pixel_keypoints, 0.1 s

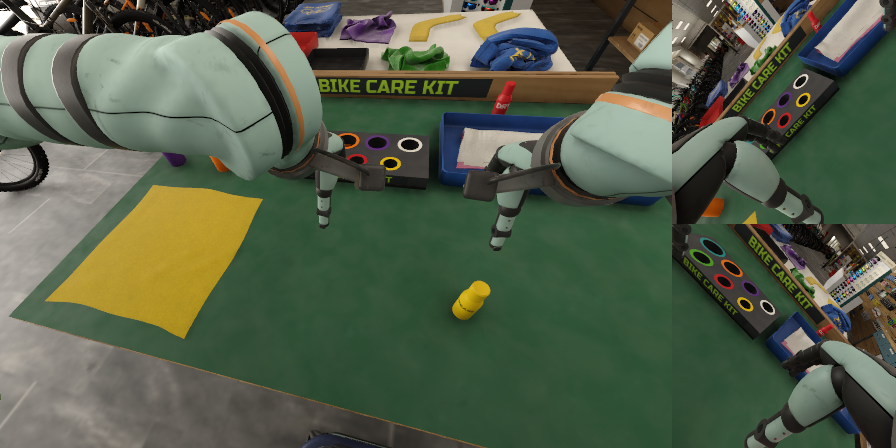R 186 -17 309, 8 61 79, 22 -78 58, 77, tips 12 -5 105, 17 84 106, 3 84 106. L -5 -40 350, 9 61 79, -22 78 -58, 77, tips 13 5 105, 18 -84 105, 3 -84 106. Base. Camera 358, -9 -61 -79

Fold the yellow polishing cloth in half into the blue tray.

R710337498659526503649438495t500500500i500500500m500500500 L482327498485498495502417502t500500500i500500500m500500500 B492562500
